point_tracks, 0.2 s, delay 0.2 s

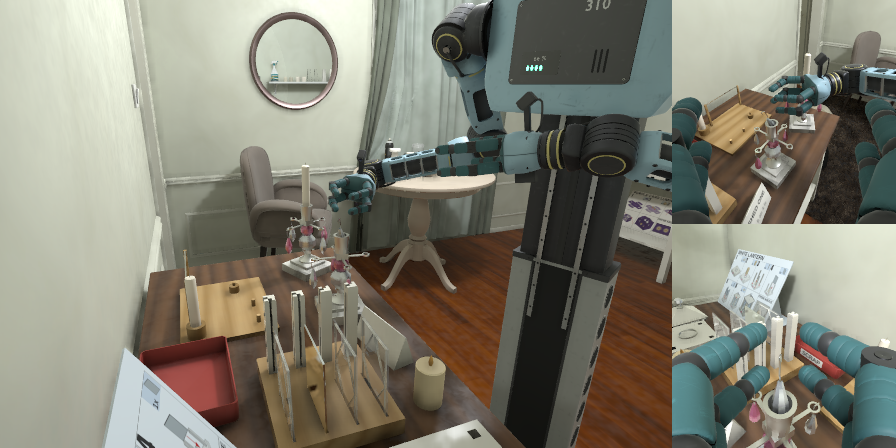R 19 -50 917, -36 39 -85, -93 -19 31, 22, tips 19 -19 131, 19 19 131, -19 19 131, -19 -19 131. L 224 -120 723, -74 -5 67, 66 -24 71, 112, tips 19 66 131, 19 -66 131, -19 -66 131, -19 66 131. Base. Camera 1306, 0 -95 -32
0: (360.0, 184.4, 1.018)
1: (352.3, 202.6, 0.910)
2: (334.8, 199.5, 0.923)
3: (0.019, -0.019, 0.131)
4: (0.019, 0.019, 0.131)
5: (-0.019, 0.019, 0.131)
6: (-0.019, -0.019, 0.131)
10: (532.9, 150.4, 0.642)
11: (476.3, 150.9, 0.769)
12: (443.4, 160.2, 0.676)
13: (0.019, 0.066, 0.131)
14: (0.019, -0.066, 0.131)
15: (-0.019, -0.066, 0.131)
16: (-0.019, 0.066, 0.131)
base: (0.000, 0.000, 0.000)

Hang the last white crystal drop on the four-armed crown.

0: (361.2, 158.4, 0.955)
1: (351.1, 200.5, 0.894)
2: (332.6, 195.9, 0.909)
3: (0.019, -0.020, 0.132)
4: (0.019, 0.020, 0.131)
5: (-0.019, 0.020, 0.131)
6: (-0.019, -0.020, 0.132)
10: (533.3, 150.2, 0.642)
11: (476.6, 150.8, 0.769)
12: (443.7, 160.2, 0.676)
base: (0.000, 0.000, -0.001)
